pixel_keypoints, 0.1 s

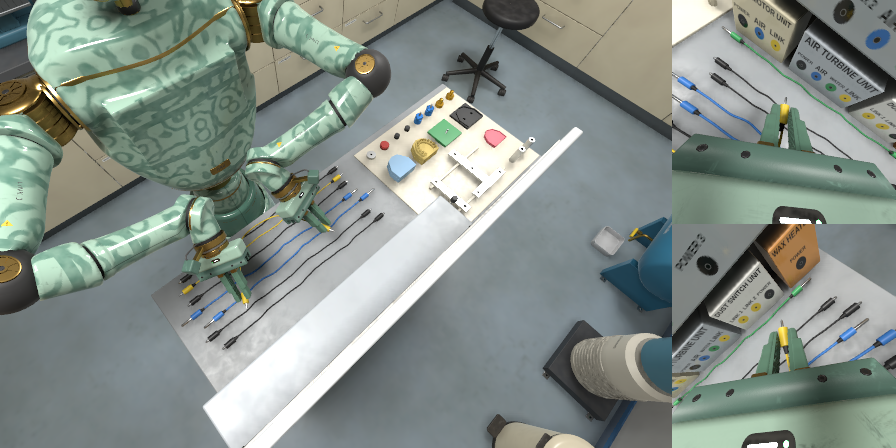R -214 160 739, 37 86 35, -93 36 9, 13. L -32 2 816, 60 62 50, -41 78 -48, 13. Base. Camera 855, 4 -42 -91

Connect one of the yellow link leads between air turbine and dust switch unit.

R386561507423613513416620512 L456480499482537495486528488 B500500500
